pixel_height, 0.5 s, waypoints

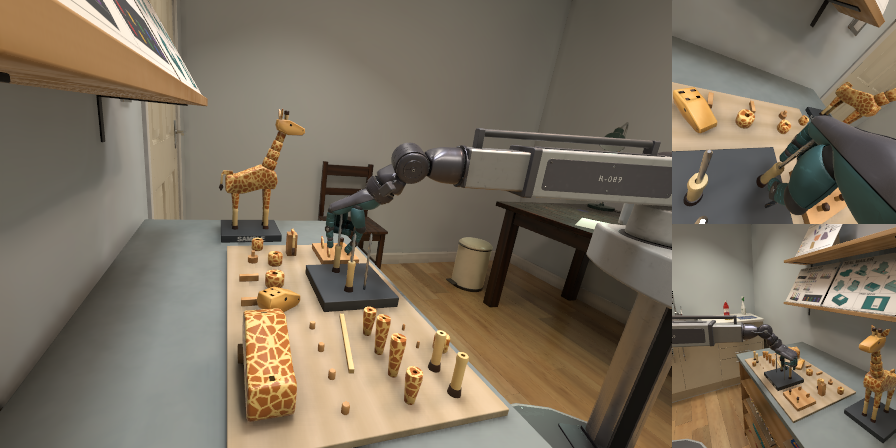R 33 257 707, -7 99 -7, -92 -4 39, 10, tips 15 27 122, 15 68 123, 7 36 87, -8 31 76, -19 32 70. Camera 354, 3 28 96, 100 -10 0

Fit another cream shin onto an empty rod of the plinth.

R341226140500500500499t500501500i500501500m500500500r499500501l501500500
